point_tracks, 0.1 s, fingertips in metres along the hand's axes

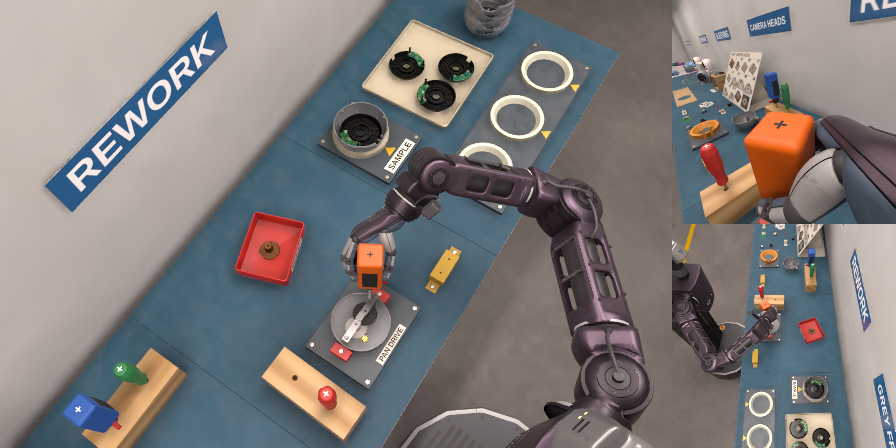R 57 85 983, 0 96 28, -100 -1 3, 36, tips 13 15 105, 18 64 105, 4 64 105, -11 63 102, -23 63 92. Base. Camera 1177, -4 -42 -91
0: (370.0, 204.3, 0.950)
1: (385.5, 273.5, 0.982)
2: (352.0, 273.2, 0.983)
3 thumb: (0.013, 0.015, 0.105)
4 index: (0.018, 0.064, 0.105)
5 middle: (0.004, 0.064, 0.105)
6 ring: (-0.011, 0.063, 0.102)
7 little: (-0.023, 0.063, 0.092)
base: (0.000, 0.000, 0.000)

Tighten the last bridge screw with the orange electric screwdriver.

0: (358.6, 223.1, 0.933)
1: (368.7, 292.7, 0.967)
2: (343.6, 291.7, 0.968)
3 thumb: (0.015, 0.041, 0.098)
4 index: (0.017, 0.051, 0.102)
5 middle: (0.004, 0.056, 0.103)
6 ring: (-0.011, 0.060, 0.101)
7 little: (-0.024, 0.062, 0.092)
